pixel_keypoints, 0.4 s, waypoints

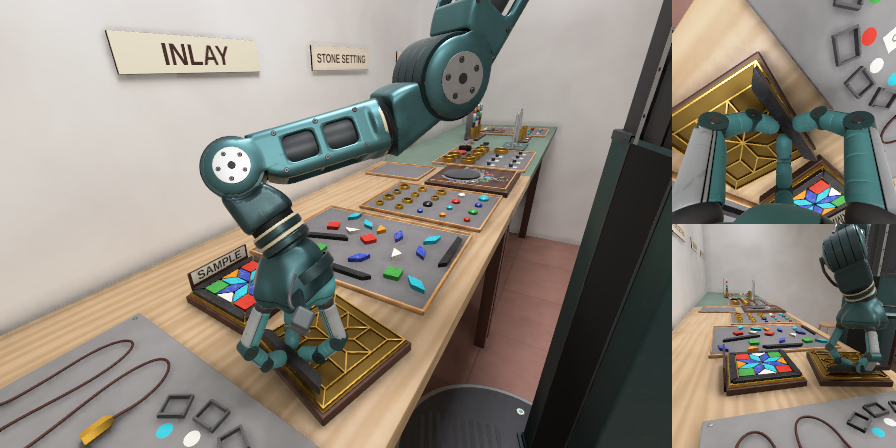R -55 171 409, -5 94 33, -95 -15 28, 16, tips 0 -15 136, 17 10 136, -13 8 136. Base. Camera 352, -5 -91 -41

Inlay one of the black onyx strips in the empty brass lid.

R457573507465700511450693501t500503498i494494495m504499498 B500500500
